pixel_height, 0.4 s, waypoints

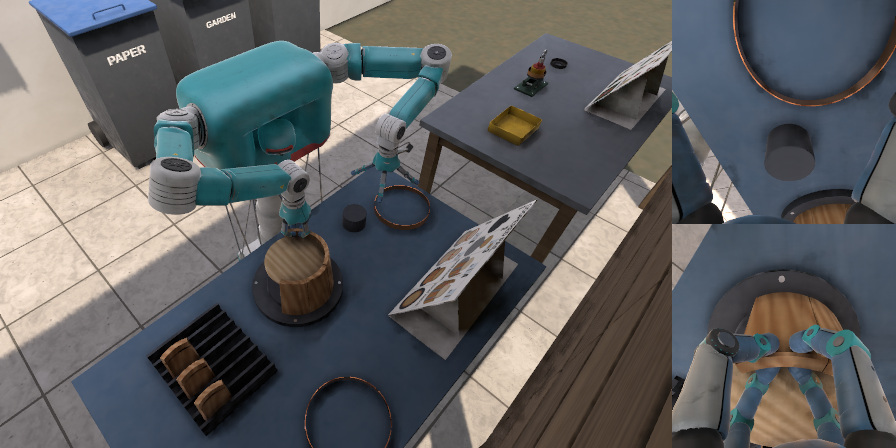R -103 914 755, 0 100 3, 69 2 -72, 15, tips 0 -14 120, 15 0 121, 0 14 120, -14 0 120. L 166 942 987, 1 100 -1, 98 -1 -22, 126, tips 0 105 99, 104 0 100, 0 -104 100, -104 0 100. Base. Camera 1067, 1 76 65, 100 -1 0

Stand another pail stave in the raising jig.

R296230152500500500510t500494500i505500500m500504500r495500500 L383181125t500500500i501500499m500498498r498500498 B500500500
